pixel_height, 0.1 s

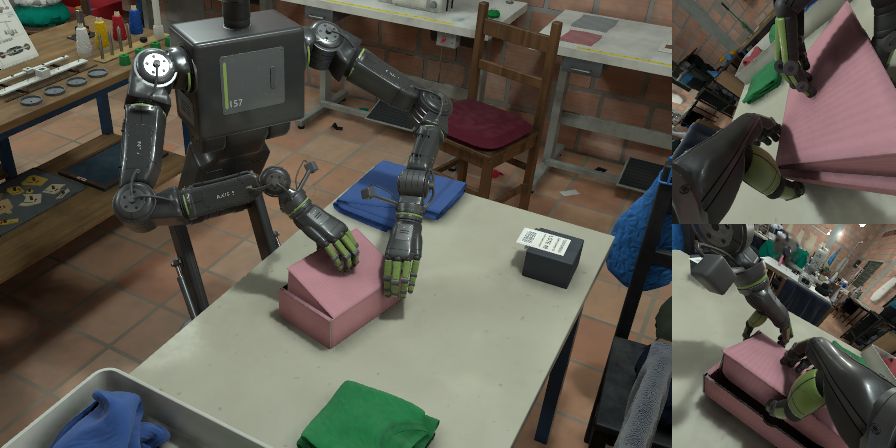R 23 944 1332, 23 97 6, 81 -16 -56, 60, tips 16 10 125, 21 82 125, 5 88 125, -12 84 122, -28 82 110. L 151 998 1315, 1 100 -10, 25 9 96, 75, tips 15 -2 124, 21 -91 125, 4 -92 125, -13 -92 122, -27 -93 108. Base. Camera 1059, 1 54 84, 100 -2 0

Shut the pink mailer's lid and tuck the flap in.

R331256112508502517507t499496500i500506500m500500500r500504500l500508499 L394281061500500500499t500500500i500500500m500500500r500500500l500499500 B500500500
